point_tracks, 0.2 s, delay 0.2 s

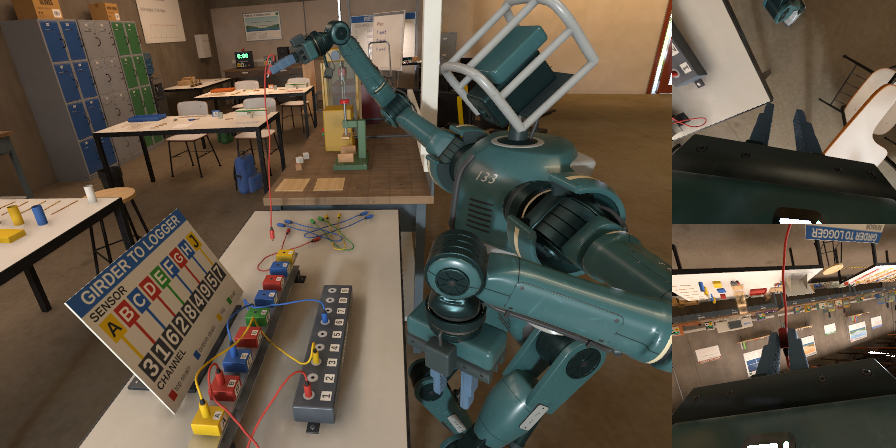R -174 -434 1144, -85 52 -7, 31 39 -87, 13. L 159 225 553, 12 87 48, 74 24 -63, 29. Base. Camera 672, -6 -90 -42
0: (309.6, 47.0, 1.153)
1: (271.9, 67.6, 1.159)
2: (274.0, 68.3, 1.130)
10: (453.9, 322.6, 0.495)
11: (469.4, 398.3, 0.537)
12: (436.3, 380.3, 0.568)
base: (0.000, 0.000, 0.000)

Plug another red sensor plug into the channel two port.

0: (309.7, 47.1, 1.153)
1: (272.4, 67.8, 1.153)
2: (273.6, 68.2, 1.136)
10: (453.8, 322.5, 0.495)
11: (469.3, 398.2, 0.537)
12: (436.2, 380.2, 0.568)
